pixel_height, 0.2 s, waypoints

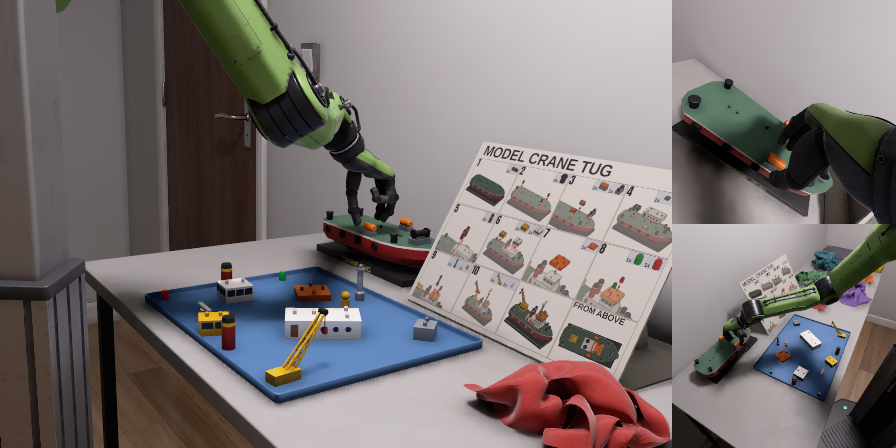R 71 290 1380, 4 100 0, 82 -3 58, 40, tips 15 19 124, 24 74 125, 6 74 125, -10 40 66. Base. Camera 397, 1 22 98, 100 -2 0

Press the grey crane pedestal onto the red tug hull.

R373196147500509496499t500500500i500500500m500500500r500500500
